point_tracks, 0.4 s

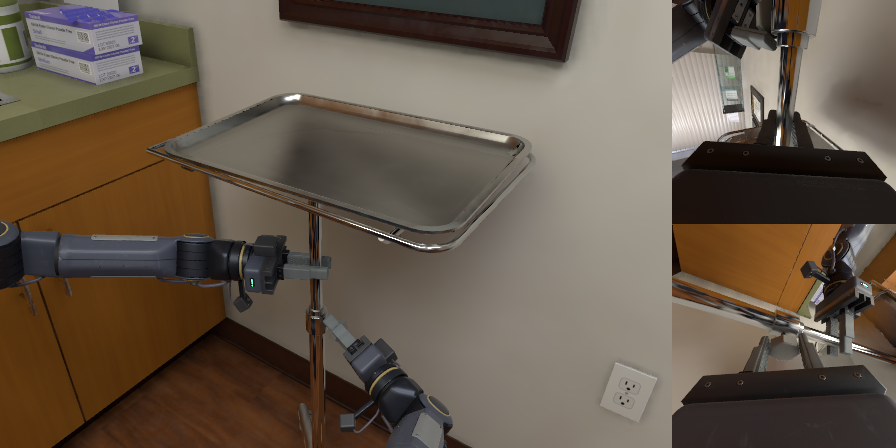R -1 184 960, -60 -53 60, -28 -57 -78, 41. L -22 73 920, 99 7 -12, 14 -51 85, 21. Camera 1269, 0 -86 -51
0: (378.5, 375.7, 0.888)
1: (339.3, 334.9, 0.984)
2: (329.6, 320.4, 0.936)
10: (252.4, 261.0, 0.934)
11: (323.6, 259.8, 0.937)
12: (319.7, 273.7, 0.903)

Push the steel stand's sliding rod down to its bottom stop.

0: (379.3, 374.8, 0.888)
1: (340.5, 335.5, 0.989)
2: (328.9, 317.3, 0.928)
10: (252.3, 263.9, 0.937)
11: (324.0, 259.9, 0.947)
12: (318.5, 279.7, 0.898)
